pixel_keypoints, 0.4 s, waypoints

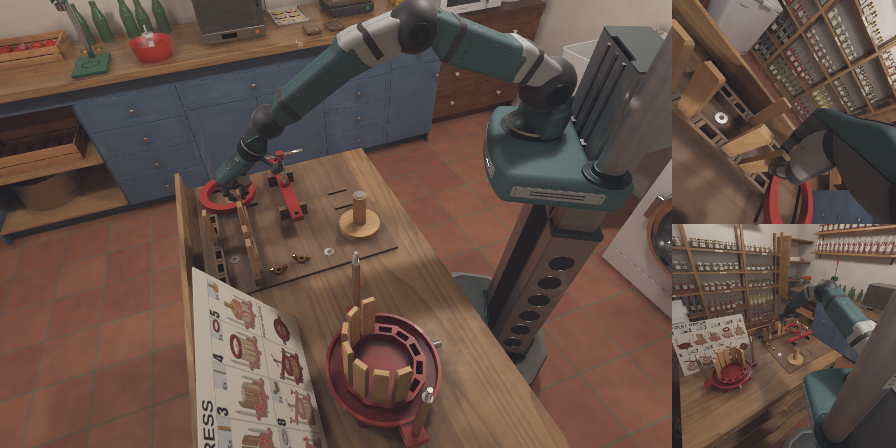R -257 -71 979, -2 56 83, -94 27 -20, 2, tips 15 33 125, 16 56 126, 7 44 68. Base. Camera 774, -5 -70 -71

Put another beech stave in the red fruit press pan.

R377408492401453490397456494t501507498i501493498m500501497 B500500500
